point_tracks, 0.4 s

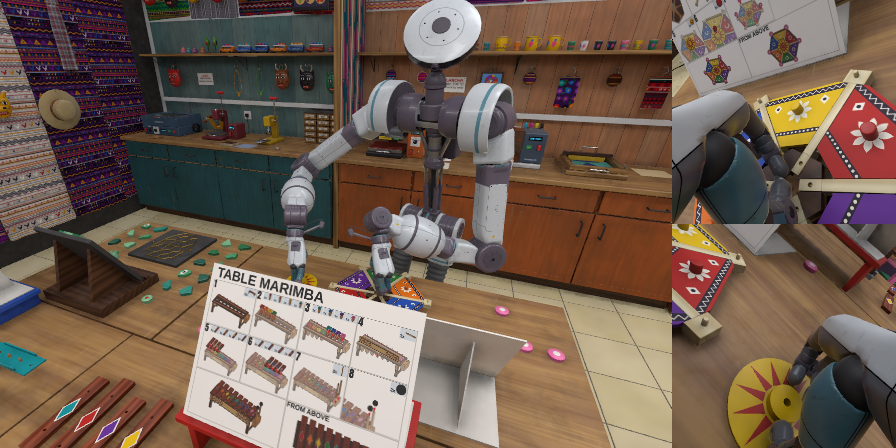R -134 217 1254, -1 91 42, -2 42 -91, 27, tips 24 25 133, 25 91 135, 8 54 93. L 152 236 1175, 0 91 43, -22 -41 88, 0, tips 23 -43 133, 27 -67 136, 9 -56 78. Base. Camera 1536, 1 -90 -43
0: (297.8, 253.3, 1.204)
1: (299.8, 277.5, 1.276)
2: (298.3, 284.8, 1.233)
3: (0.024, 0.025, 0.133)
4: (0.025, 0.091, 0.135)
5: (0.008, 0.054, 0.093)
10: (380.2, 261.2, 1.124)
11: (377.5, 288.9, 1.184)
12: (379.4, 292.3, 1.166)
13: (0.023, -0.043, 0.133)
14: (0.027, -0.067, 0.136)
15: (0.009, -0.056, 0.078)
base: (0.000, 0.000, 0.000)

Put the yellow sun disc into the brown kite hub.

0: (297.7, 253.2, 1.203)
1: (299.6, 278.0, 1.271)
2: (298.3, 284.1, 1.236)
3: (0.024, 0.030, 0.133)
4: (0.026, 0.085, 0.135)
10: (380.2, 260.9, 1.122)
11: (377.4, 288.5, 1.183)
12: (379.4, 292.2, 1.164)
13: (0.024, -0.040, 0.133)
14: (0.027, -0.070, 0.136)
15: (0.009, -0.056, 0.079)
